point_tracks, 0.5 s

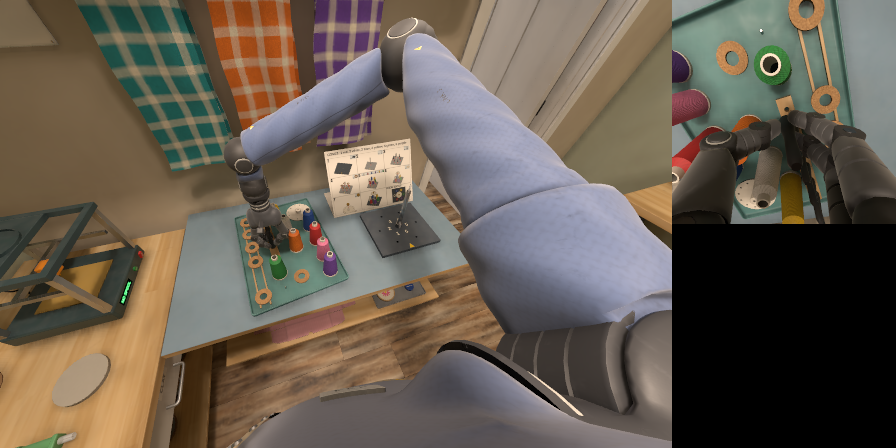R -235 64 832, 0 68 74, -100 3 -3, 6, tips 0 -14 175, 15 14 177, -15 14 177. Base. Camera 763, 0 -68 -73
0: (264.1, 217.8, 0.743)
1: (275.1, 240.1, 0.832)
2: (268.1, 240.3, 0.831)
3: (0.000, -0.014, 0.175)
4: (0.015, 0.014, 0.177)
5: (-0.015, 0.014, 0.177)
base: (0.000, 0.000, 0.000)

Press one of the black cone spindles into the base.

0: (285.1, 193.1, 0.725)
1: (293.4, 218.9, 0.812)
2: (287.9, 218.9, 0.812)
3: (0.000, 0.006, 0.165)
4: (0.015, -0.003, 0.170)
5: (-0.015, -0.002, 0.170)
